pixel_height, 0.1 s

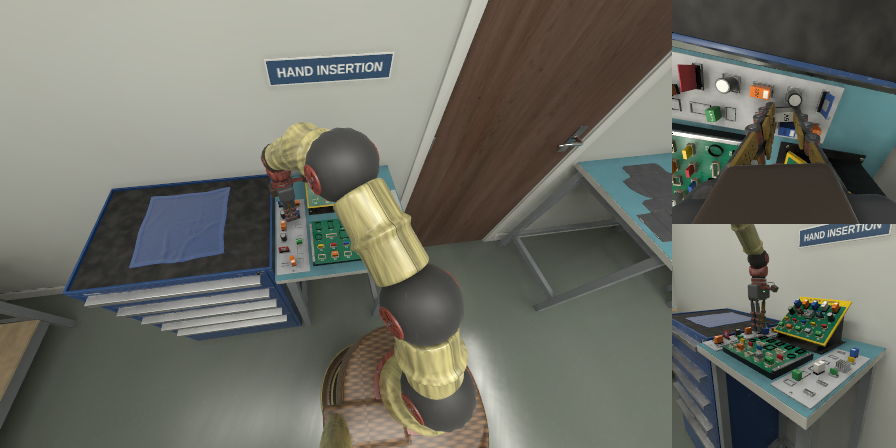R -173 779 563, 0 100 0, -37 0 93, 28. Camera 820, 0 84 55, 100 0 0

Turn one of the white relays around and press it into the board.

R289207070500503500489
